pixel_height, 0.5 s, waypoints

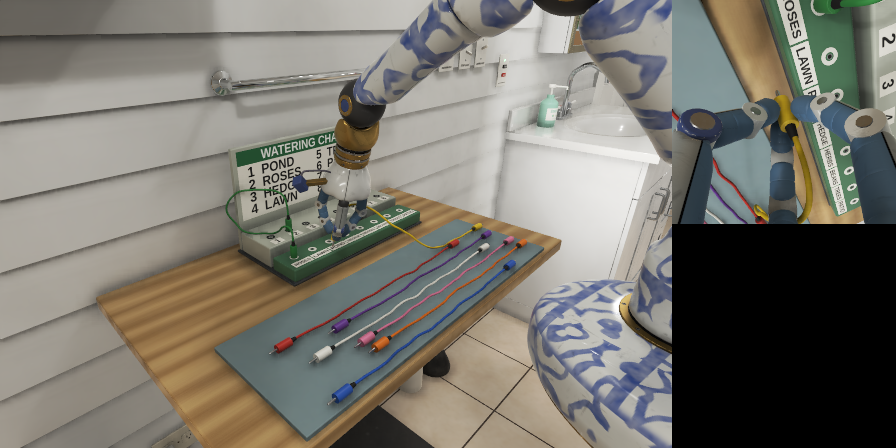R -1 346 724, -16 97 20, 8 -19 98, 9, tips 0 -12 146, 13 7 147, -10 4 146. Base. Camera 446, -1 42 91, 100 1 0

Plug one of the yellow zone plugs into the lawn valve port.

R322231087518498479491t500510495i485492491m514494491 B500500500
